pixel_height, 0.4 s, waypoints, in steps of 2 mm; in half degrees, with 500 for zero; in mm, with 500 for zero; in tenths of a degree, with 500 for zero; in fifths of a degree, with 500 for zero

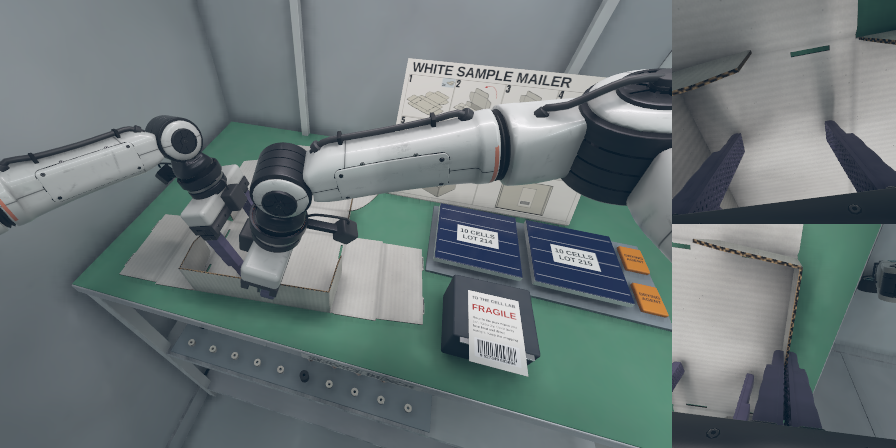R -113 456 264, -23 97 7, -19 2 -98, 3. L -164 492 373, 28 96 -6, 21 0 98, 95. Base. Head 0 48. Camera 1373, 0 74 67, 100 0 0

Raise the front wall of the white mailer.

R260293452497505500497 L248218449513500516500 B500500500
